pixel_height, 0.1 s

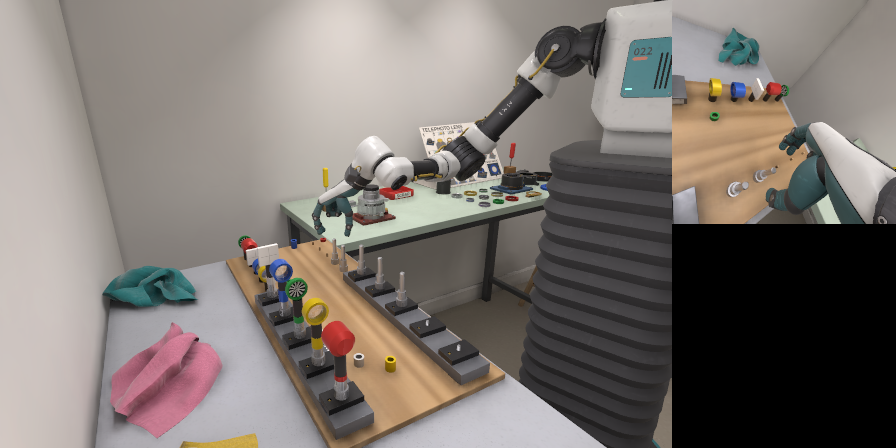R -18 352 942, 0 100 0, -92 0 40, 58, tips 15 10 124, 24 83 126, 6 83 125, -10 40 66, -21 39 60. Base. Camera 459, -1 34 94, 100 4 0

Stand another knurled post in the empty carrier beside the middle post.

R333233095500500500489t500506500i500495500m500495500r500500500l500500500
